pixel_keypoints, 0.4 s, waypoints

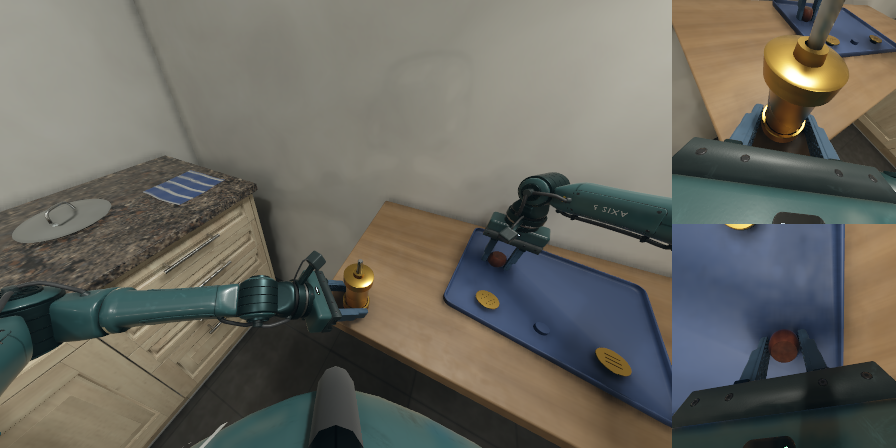R 415 93 578, 0 78 63, -78 -39 49, 39. L 40 165 488, 81 20 56, 36 59 -72, 57. Base. Camera 454, 0 -78 -63

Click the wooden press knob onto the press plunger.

R684493489671555495650543486 L469610500524631507511592493 B500500500
